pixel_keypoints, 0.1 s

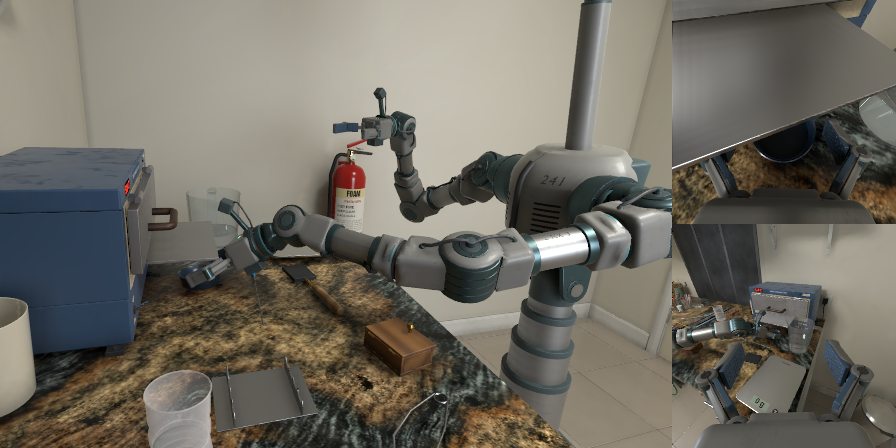R 31 -239 1117, -73 22 -64, -68 -29 68, 96. L -271 93 858, -89 40 20, 9 -28 96, 96. Base. Camera 376, 6 -96 -29

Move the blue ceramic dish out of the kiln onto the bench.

R542355500 L414532500374552500351586500 B500500500
